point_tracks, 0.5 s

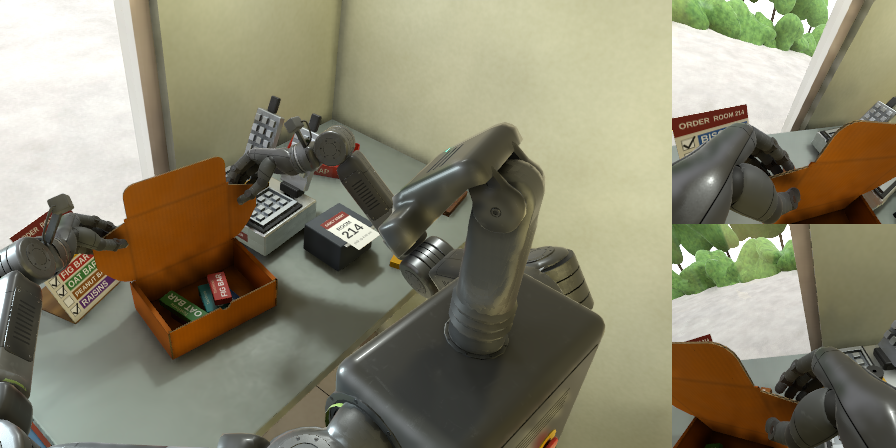R -200 -65 1137, -65 76 1, -61 -53 58, 29, tips 15 23 125, 21 67 126, 4 67 126, -12 69 122, -28 72 109. L -391 24 1001, 58 15 80, 64 52 -56, 18, tips 15 -30 124, 21 -62 125, 4 -62 126, -12 -62 122, -28 -65 109. Base. Camera 870, 8 -78 -63
0: (274.5, 145.5, 1.136)
1: (242.0, 196.9, 1.122)
2: (229.6, 184.8, 1.151)
3: (0.015, 0.023, 0.125)
4: (0.021, 0.067, 0.126)
5: (0.004, 0.067, 0.126)
6: (-0.012, 0.069, 0.122)
7: (-0.028, 0.072, 0.109)
10: (48.0, 227.0, 0.905)
11: (119.3, 242.5, 0.991)
12: (110.3, 231.2, 1.012)
13: (0.015, -0.030, 0.124)
14: (0.021, -0.062, 0.125)
15: (0.004, -0.062, 0.126)
16: (-0.012, -0.062, 0.122)
17: (-0.028, -0.065, 0.109)
base: (0.000, 0.000, 0.000)

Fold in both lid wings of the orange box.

0: (273.8, 145.8, 1.136)
1: (238.7, 194.8, 1.128)
2: (231.3, 187.5, 1.145)
3: (0.015, 0.032, 0.125)
4: (0.021, 0.055, 0.126)
5: (0.004, 0.055, 0.126)
6: (-0.012, 0.057, 0.122)
7: (-0.028, 0.062, 0.109)
10: (49.0, 227.0, 0.906)
11: (117.9, 239.7, 0.997)
12: (113.1, 233.7, 1.008)
13: (0.015, -0.038, 0.124)
14: (0.021, -0.052, 0.126)
15: (0.004, -0.051, 0.126)
16: (-0.012, -0.053, 0.122)
17: (-0.027, -0.053, 0.110)
